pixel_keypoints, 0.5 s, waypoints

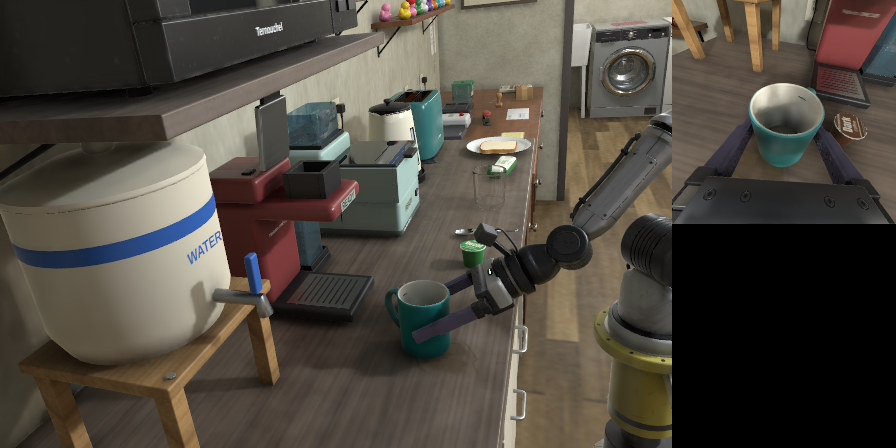R 133 146 844, -81 47 34, 14 -40 91, 78. Camera 525, -11 -92 -39

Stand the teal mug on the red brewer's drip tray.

R650548483579623489580579480
